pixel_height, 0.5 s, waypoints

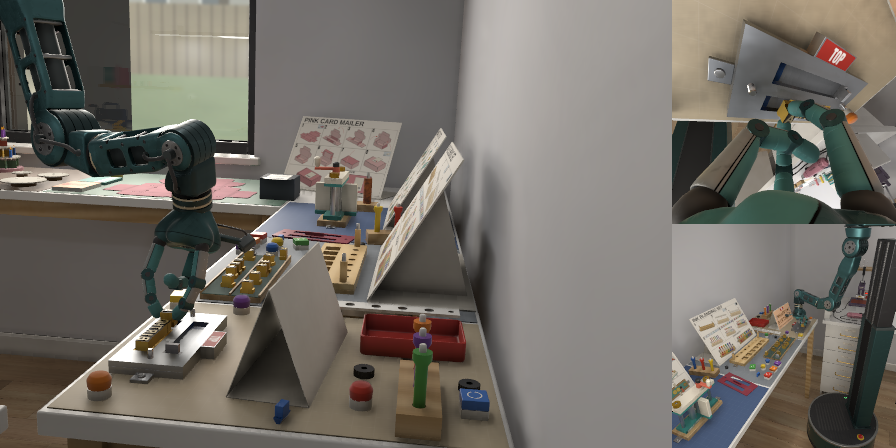R -231 328 940, -14 91 -38, -19 -40 -89, 26, tips 0 30 107, 13 7 154, -16 9 156. Base. Camera 372, 1 20 98, 100 -4 0

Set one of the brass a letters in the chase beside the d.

R171313034500501501485t500500499i487492493m512493494
